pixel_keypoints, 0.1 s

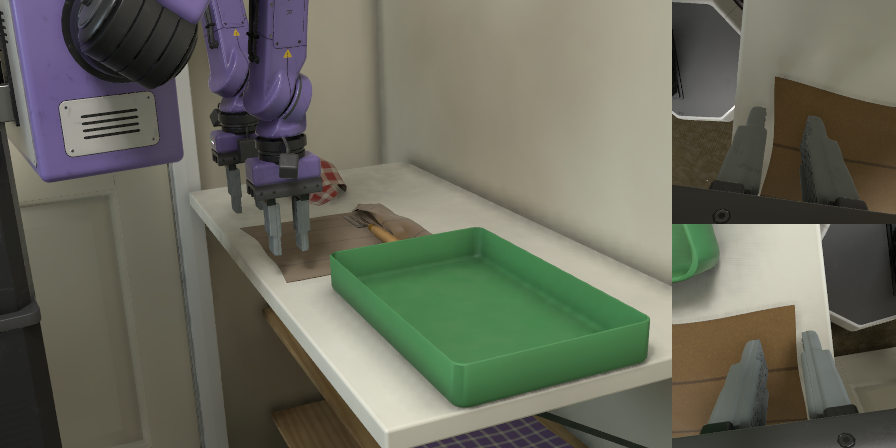R -66 26 1149, 5 95 31, -94 15 -31, 28. L -145 -35 1352, 6 95 31, 93 -16 32, 29. Base. Camera 426, -5 -95 -31

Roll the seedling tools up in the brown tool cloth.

R446403500468523500436531500 L406361500 B500500500
